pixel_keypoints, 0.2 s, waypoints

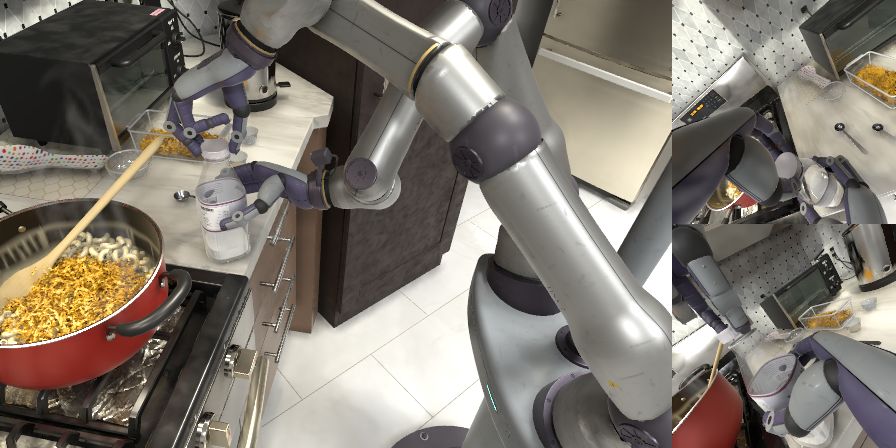R -185 -25 787, -84 53 -16, -49 -58 65, 61, tips 17 13 137, 26 91 137, 5 90 138, -15 90 134. L -177 -117 720, -3 80 60, 100 4 0, 35, tips 17 -25 137, 25 -76 138, 6 -77 138, -11 -28 77. Camera 579, 6 -77 -64

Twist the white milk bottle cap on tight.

R448418500391493506377459494t500511499i501494499m500496499r499499499 L369257500392381498366377502t500488497i500506498m500505498r500501495
